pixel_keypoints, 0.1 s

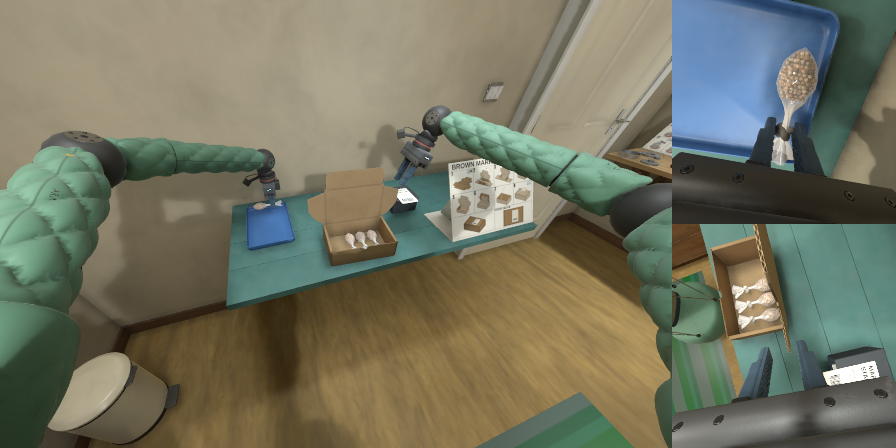R 230 -160 799, -40 76 50, -22 -62 76, 31. L -286 -90 1016, 0 77 64, -26 -62 74, 21. Base. Head 4 39. Camera 615, 0 -77 -64

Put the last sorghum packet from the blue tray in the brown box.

R583385499 L430424457435458456436464465 B500500500
